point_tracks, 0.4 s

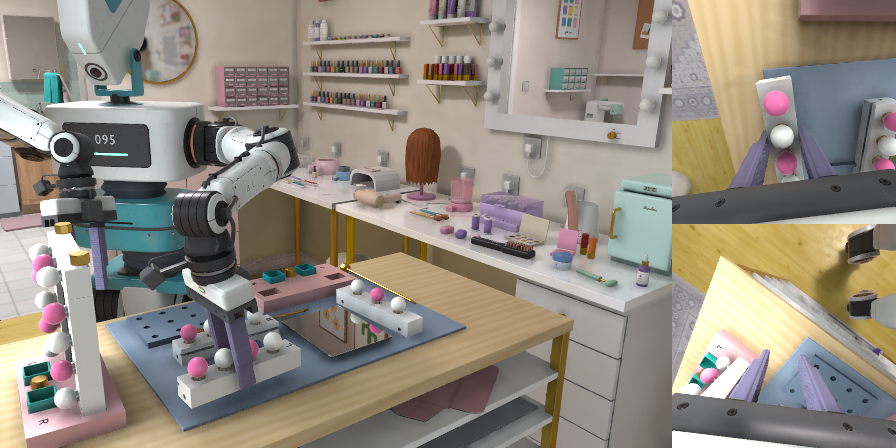R -465 117 1083, 10 99 5, 48 -9 87, 47. L -150 224 875, 13 92 37, -63 -21 75, 43. Base. Camera 503, 1 -96 -27
0: (80.3, 221.6, 1.077)
1: (72.4, 288.3, 1.054)
2: (102.7, 281.8, 1.112)
10: (220.6, 301.6, 0.831)
11: (226.5, 362.3, 0.899)
12: (247.3, 378.7, 0.852)
base: (0.000, 0.000, 0.000)

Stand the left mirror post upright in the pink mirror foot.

0: (80.1, 221.4, 1.077)
1: (72.3, 288.1, 1.054)
2: (102.6, 281.6, 1.112)
10: (218.2, 268.7, 0.818)
11: (226.0, 334.0, 0.881)
12: (243.7, 346.6, 0.842)
